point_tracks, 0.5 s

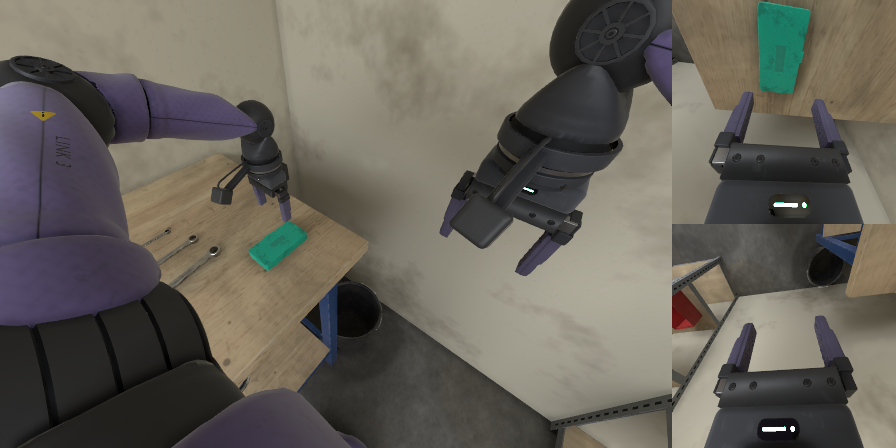R 155 19 262, 0 70 72, -77 -46 45, 68. L -130 -36 527, 0 70 72, -77 -46 45, 68. Camera 466, 0 -70 -72
0: (558.1, 129.8, 0.177)
1: (532.5, 263.9, 0.243)
2: (444.2, 221.9, 0.282)
10: (260.5, 154.3, 0.441)
11: (259.2, 197.0, 0.546)
12: (286.9, 215.2, 0.507)

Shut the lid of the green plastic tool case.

0: (556.4, 129.4, 0.178)
1: (531.5, 262.9, 0.244)
2: (443.7, 221.3, 0.283)
10: (261.4, 149.4, 0.431)
11: (259.9, 193.8, 0.536)
12: (288.1, 212.2, 0.497)
